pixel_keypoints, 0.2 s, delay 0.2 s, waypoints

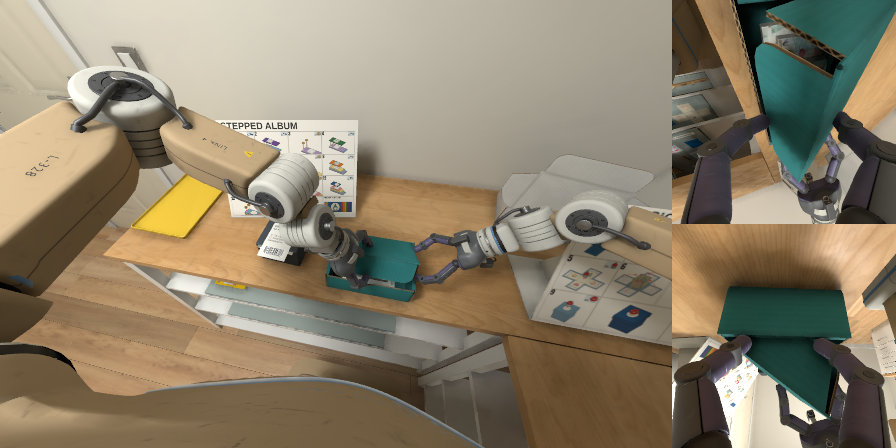R 207 96 560, -66 37 65, -21 75 -63, 65, tips 0 -42 146, 0 39 147. L 71 101 523, 48 42 77, 18 -91 38, 63, tips 0 57 144, 0 -22 145. Base. Head 12 50. Camera 573, 0 -64 -77

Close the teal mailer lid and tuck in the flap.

R630533507581532511582580503t500501500i500502501 L506539504530545495528580518t500467501i500503499 B500500500
